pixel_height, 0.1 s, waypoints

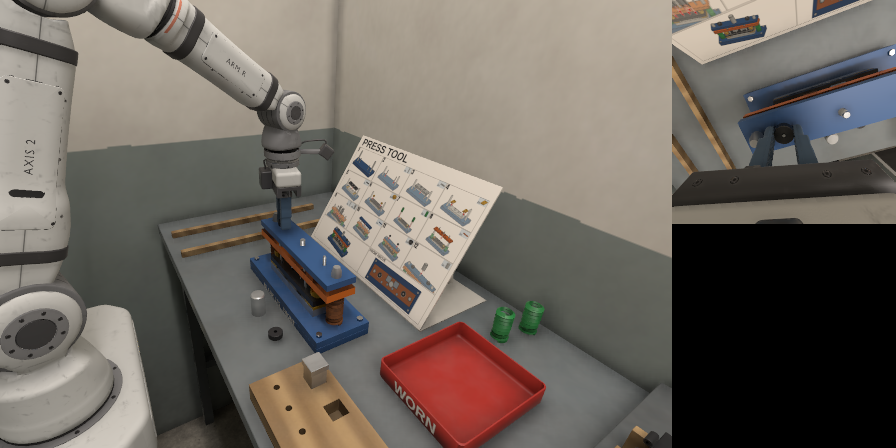R -94 346 714, 0 100 0, 33 0 -94, 24. Base. Camera 490, 2 44 90, 100 -4 0

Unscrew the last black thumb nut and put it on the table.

R283219143500465500476 B500500500
